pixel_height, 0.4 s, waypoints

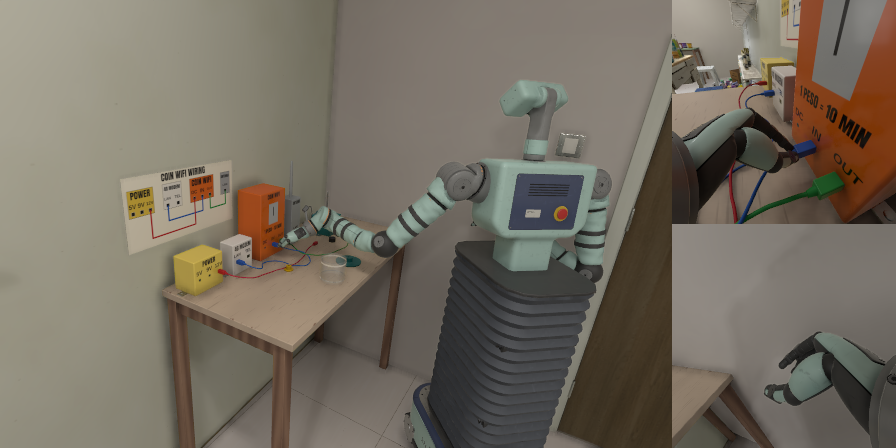R 624 500 1541, -76 50 42, 48 0 88, 17, tips 13 19 104, 13 60 105, 5 37 63. L -170 586 1370, -63 70 34, 47 0 88, 0, tips 13 -32 104, 14 -46 105, 6 -37 59. Base. Camera 641, 2 33 94, 100 -7 0

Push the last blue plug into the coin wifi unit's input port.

R474222141500500500499t500500500i500500500m500500500 L280244056500500500512t500512501i499487500m500500503 B500500500
